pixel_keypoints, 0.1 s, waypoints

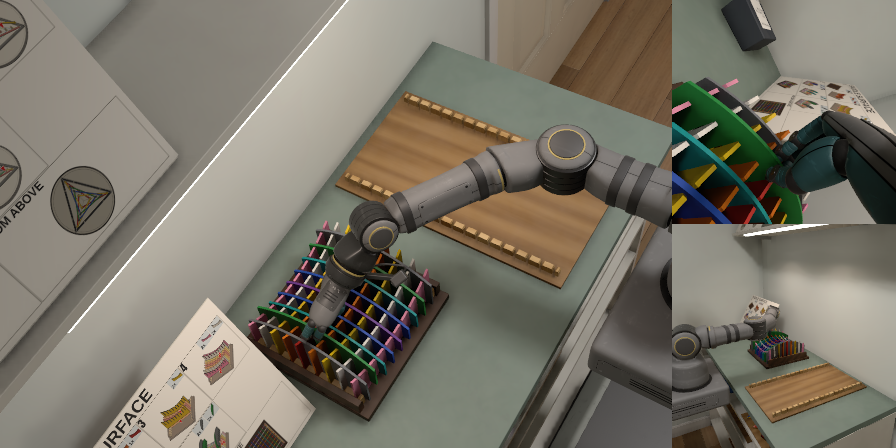R -30 176 1501, -22 51 83, -54 65 -54, 0, tips 13 33 104, 18 45 105, 4 46 105. Base. Camera 1453, -14 -55 -83

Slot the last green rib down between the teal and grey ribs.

R498609501485651501479664501t500501500i500499500m500500500 B500500500
